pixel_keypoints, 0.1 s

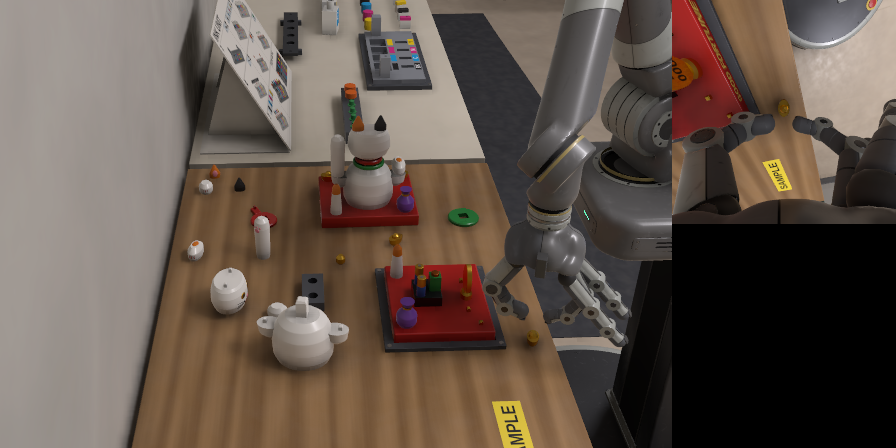R 302 142 1352, 2 84 54, 96 13 -25, 21, tips 0 -23 158, 30 125 156, 0 21 160, -30 122 160. Base. Camera 904, 0 -84 -54

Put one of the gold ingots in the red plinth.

R705548504681642503712648503t500500500i500500500m500500500r500503497
